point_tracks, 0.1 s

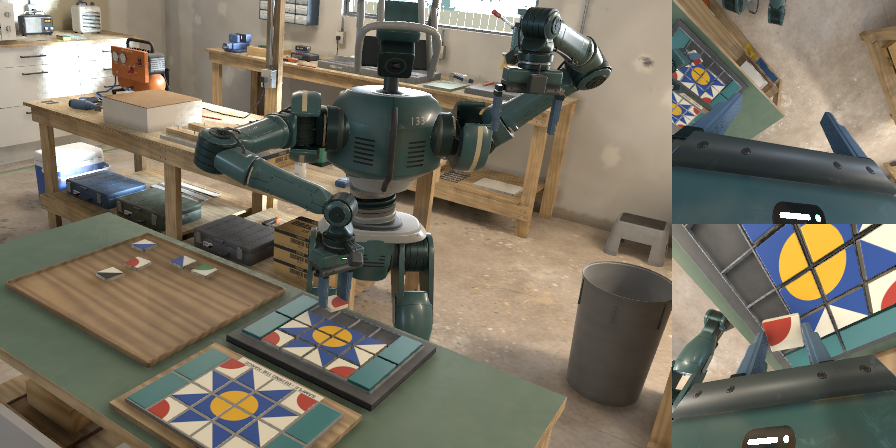R -5 163 1434, -7 92 37, -79 18 -59, 47. L 393 -204 1376, -7 93 36, 100 4 7, 110. Base. Camera 750, 7 -93 -37
0: (336.9, 247.3, 1.389)
1: (345.0, 293.6, 1.453)
2: (320.6, 301.1, 1.414)
10: (532.2, 67.9, 1.333)
11: (552.4, 127.6, 1.380)
12: (492.0, 124.2, 1.371)
base: (0.000, 0.000, 0.000)

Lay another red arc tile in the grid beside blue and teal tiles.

0: (363.9, 257.1, 1.359)
1: (368.9, 303.4, 1.425)
2: (349.7, 312.6, 1.382)
10: (532.2, 68.1, 1.333)
11: (552.3, 127.9, 1.380)
12: (491.9, 124.5, 1.371)
